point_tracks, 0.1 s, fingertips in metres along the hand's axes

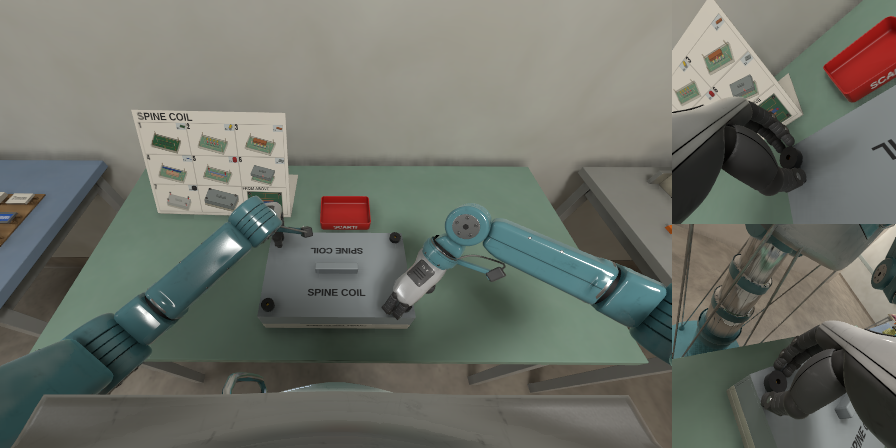R 148 171 575, 1 59 81, -84 44 -32, 33, tips 16 23 125, 23 70 125, 6 71 126. L -145 29 681, -1 60 80, 19 79 -59, 32, tips 15 -23 124, 24 -69 125, 7 -71 126. Base. Head 0 53. Camera 667, 0 -60 -80
0: (417.6, 279.4, 0.478)
1: (413.5, 296.8, 0.583)
2: (394.7, 310.0, 0.567)
3 thumb: (0.016, 0.023, 0.125)
4 index: (0.023, 0.070, 0.125)
5 middle: (0.006, 0.071, 0.126)
10: (268.8, 203.2, 0.585)
11: (278.3, 243.0, 0.666)
12: (276.9, 226.4, 0.696)
13 thumb: (0.015, -0.023, 0.124)
14 index: (0.024, -0.069, 0.125)
15 middle: (0.007, -0.071, 0.126)
base: (0.000, 0.000, 0.000)
head: (0.001, 0.932)

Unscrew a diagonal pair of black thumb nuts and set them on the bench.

0: (418.6, 279.2, 0.478)
1: (417.3, 302.2, 0.576)
2: (392.0, 304.4, 0.573)
3 thumb: (0.016, 0.021, 0.125)
4 index: (0.023, 0.071, 0.125)
5 middle: (0.006, 0.072, 0.125)
10: (268.4, 203.3, 0.585)
11: (273.0, 243.1, 0.666)
12: (282.0, 226.1, 0.697)
13 thumb: (0.015, -0.022, 0.124)
14 index: (0.024, -0.071, 0.126)
15 middle: (0.007, -0.072, 0.126)
